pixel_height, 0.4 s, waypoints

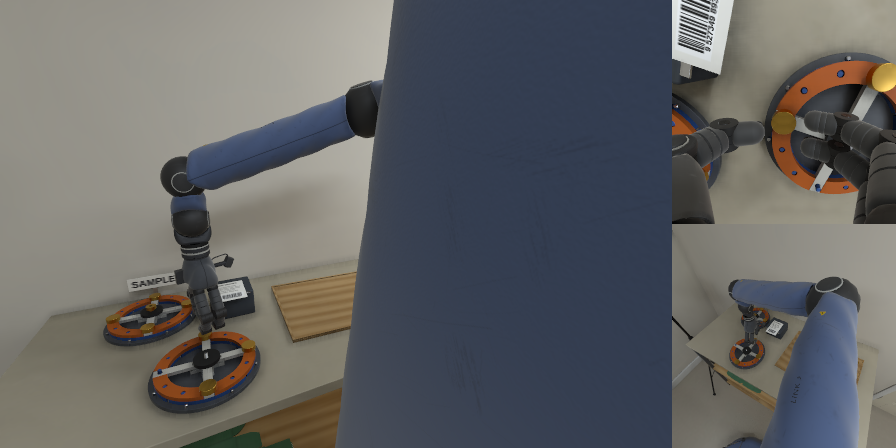R -324 427 652, 0 100 0, 65 0 -76, 37, tips 0 -31 158, 15 29 160, -15 29 160. Base. Camera 491, 0 26 97, 100 1 0

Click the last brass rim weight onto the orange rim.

R240297097500500500501t500500500i500500500m500500500
